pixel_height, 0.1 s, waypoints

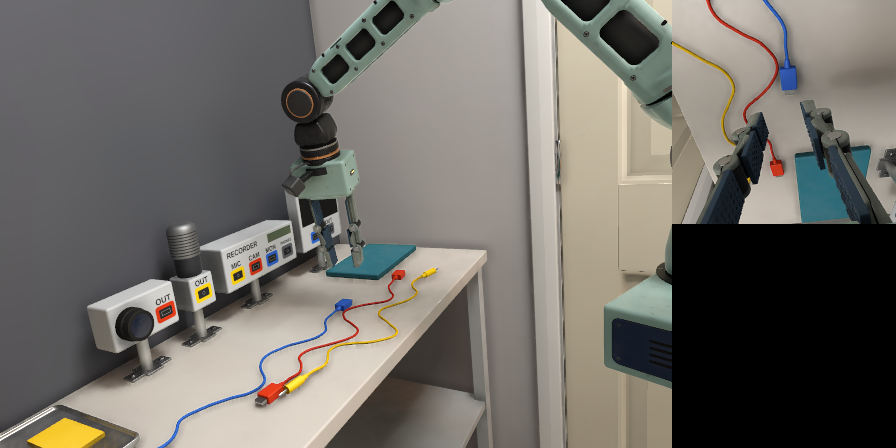R -19 257 868, 8 98 20, -93 0 37, 37. Camera 360, -3 23 97, 99 13 0

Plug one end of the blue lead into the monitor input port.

R339262088502507500500
